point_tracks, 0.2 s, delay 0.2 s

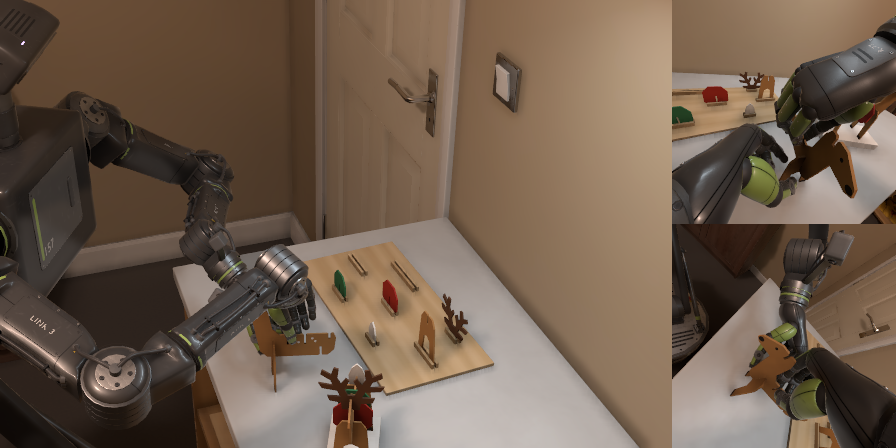R -74 187 1660, 22 83 51, -20 -48 86, 0, tips 17 44 123, 22 58 124, 3 56 121, -12 66 122, -28 68 109. L -108 209 1703, 11 96 -26, -98 6 -20, 12, tips 15 -28 124, 15 -66 125, 7 -44 71, -10 -39 64, -22 -40 58. Base. Camera 1947, 1 -84 -53
0: (272.5, 277.4, 1.598)
1: (291.7, 338.4, 1.651)
2: (289.8, 331.5, 1.668)
3: (0.017, 0.044, 0.123)
4: (0.022, 0.058, 0.124)
5: (0.003, 0.056, 0.121)
6: (-0.012, 0.066, 0.122)
7: (-0.028, 0.068, 0.109)
10: (265.6, 276.8, 1.735)
11: (262.8, 345.8, 1.700)
12: (281.3, 344.2, 1.707)
13: (0.015, -0.028, 0.124)
14: (0.015, -0.066, 0.125)
15: (0.007, -0.044, 0.071)
16: (-0.010, -0.039, 0.064)
17: (-0.022, -0.040, 0.058)
base: (0.000, 0.000, 0.000)

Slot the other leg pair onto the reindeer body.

3: (0.018, 0.059, 0.116)
4: (0.021, 0.051, 0.121)
5: (0.004, 0.051, 0.118)
7: (-0.028, 0.068, 0.110)
10: (265.7, 262.2, 1.742)
11: (263.0, 330.7, 1.708)
12: (281.2, 329.2, 1.714)
15: (0.006, -0.043, 0.075)
16: (-0.010, -0.040, 0.066)
17: (-0.021, -0.039, 0.060)
